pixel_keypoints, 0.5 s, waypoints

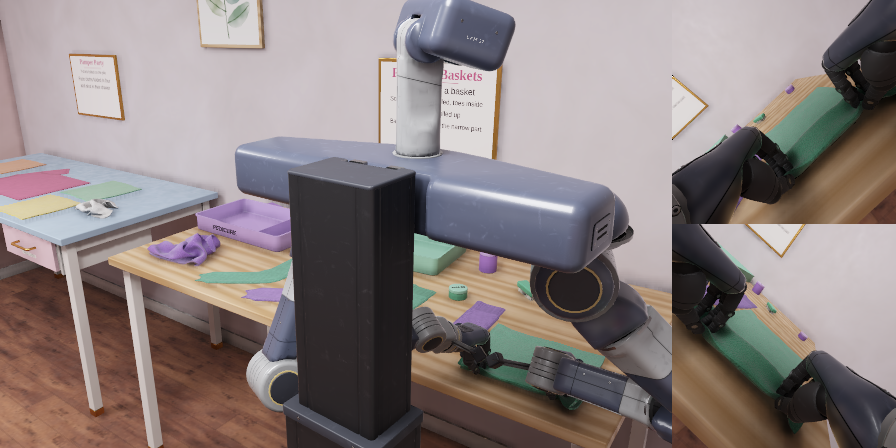R 437 338 1238, 21 78 59, 41 -62 67, 0, tips 13 40 125, 17 55 126, 4 56 125, -13 49 122, -28 49 109. L 311 309 1328, 26 80 55, -69 55 -48, 1, tips 15 -37 124, 20 -54 126, 4 -52 126, -13 -48 122, -27 -49 109. Base. Camera 751, -2 -95 -32

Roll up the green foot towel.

R719670507716741500717733497t505526489i502483493m501493497r500499499l501500500 L637635507640702501643697499t503477490i500515494m501507496r500501500l500500500 B500500500
